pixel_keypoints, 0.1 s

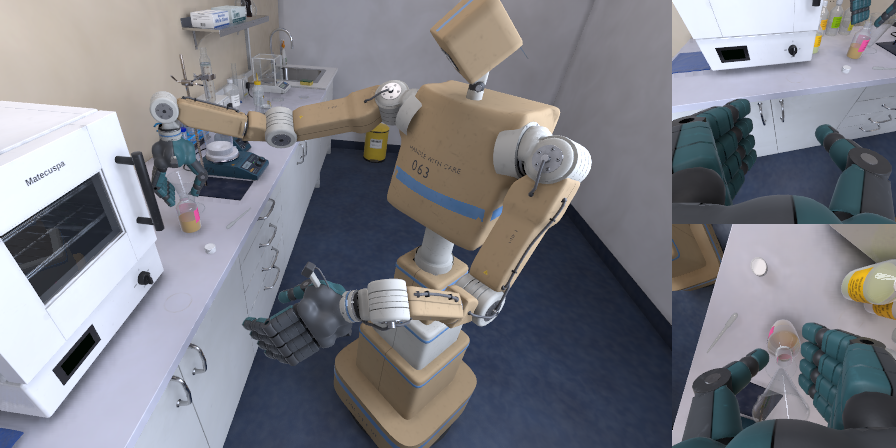R -490 -106 1104, -7 81 58, -93 16 -33, 45, tips 0 -36 180, 43 35 183, 14 35 183, -14 35 183, -43 35 183. L -130 202 756, -85 23 47, 29 -54 79, 92, tips 0 61 180, 43 -57 184, 14 -57 184, -14 -57 184, -43 -57 184. Camera 726, 4 -81 -58

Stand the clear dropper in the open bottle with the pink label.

R339389495361438501329444484t500485501i500514500m500514500r500513500l500514500 L485627500451608503428668496t500501500i500499500m500499500r500500500l500500500
